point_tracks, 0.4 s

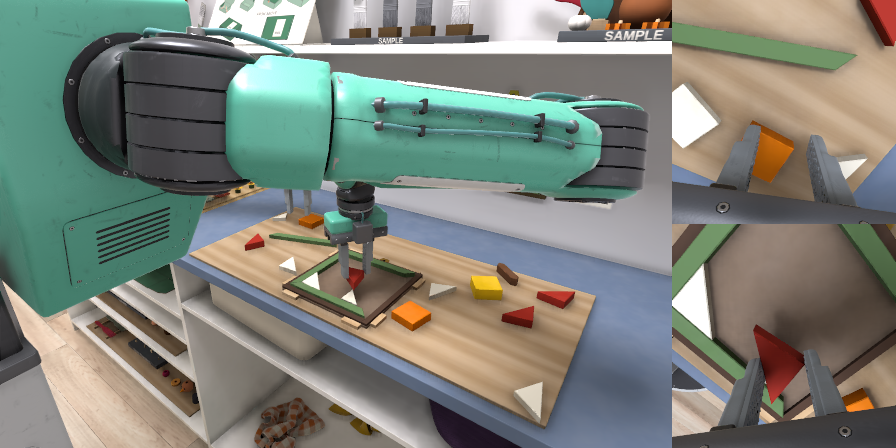R 39 88 815, 2 91 41, 95 -15 28, 35. L -100 -39 1118, 2 91 40, -94 -12 32, 41. Base. Camera 484, -2 -91 -41
0: (354.7, 211.7, 0.766)
1: (341.6, 270.4, 0.807)
2: (367.6, 265.5, 0.822)
10: (295.2, 165.4, 1.069)
11: (287.7, 207.4, 1.127)
12: (308.2, 209.8, 1.108)
base: (0.000, 0.000, 0.000)

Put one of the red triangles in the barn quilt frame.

0: (327.1, 211.8, 0.803)
1: (317.6, 266.6, 0.849)
2: (339.6, 264.7, 0.854)
10: (281.3, 164.4, 1.121)
11: (276.8, 203.5, 1.186)
12: (292.2, 208.0, 1.151)
